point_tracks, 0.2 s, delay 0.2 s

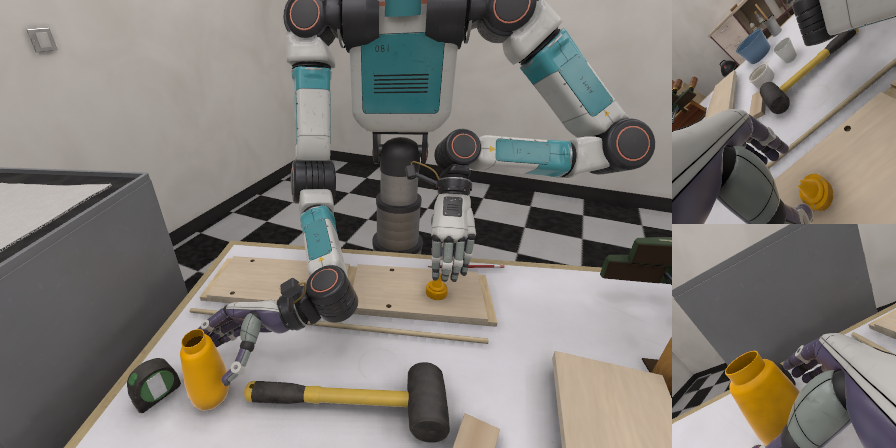R -201 214 608, -58 73 -36, -75 -31 59, 88, tips 15 -4 122, 21 98 120, 4 99 123, -12 99 120, -28 97 101. L 204 76 753, 4 86 51, 23 -50 83, 61, tips 15 -10 122, 21 -86 123, 4 -86 123, -13 -88 119, -28 -89 104. Camera 555, -5 -86 -50
0: (258.3, 296.9, 0.651)
1: (228.9, 375.3, 0.576)
2: (191.6, 340.6, 0.640)
3: (0.015, -0.004, 0.122)
4: (0.021, 0.098, 0.120)
5: (0.004, 0.099, 0.123)
6: (-0.012, 0.099, 0.120)
7: (-0.028, 0.097, 0.101)
10: (444.5, 207.8, 0.692)
11: (438.2, 249.7, 0.787)
12: (438.1, 273.7, 0.719)
13: (0.015, -0.010, 0.122)
14: (0.021, -0.086, 0.123)
15: (0.004, -0.086, 0.123)
16: (-0.013, -0.088, 0.119)
17: (-0.028, -0.089, 0.104)

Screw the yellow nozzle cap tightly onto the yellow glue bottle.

0: (253.8, 305.9, 0.649)
1: (224.0, 385.8, 0.574)
2: (187.0, 350.1, 0.638)
3: (0.015, -0.005, 0.122)
7: (-0.028, 0.098, 0.101)
10: (440.6, 227.0, 0.715)
11: (435.2, 265.2, 0.811)
12: (435.8, 290.7, 0.741)
13: (0.015, -0.008, 0.122)
15: (0.004, -0.087, 0.123)
16: (-0.013, -0.088, 0.120)
17: (-0.028, -0.089, 0.105)
